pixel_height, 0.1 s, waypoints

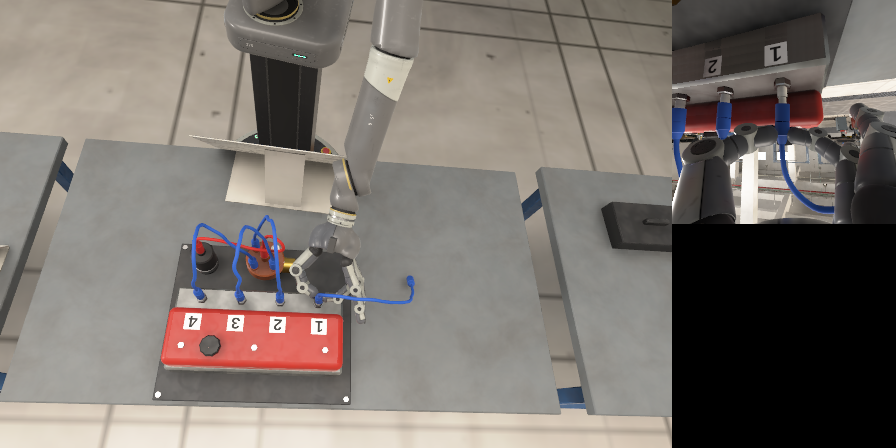R 64 910 240, -19 56 -80, 96 -7 -28, 11, tips 0 -20 158, 30 94 176, 0 14 160, -30 99 175. Base. Camera 1055, 10 90 42, 99 -11 0

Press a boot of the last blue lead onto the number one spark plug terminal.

R319299132501500500489t500519489i500500500m500471479 B501500500
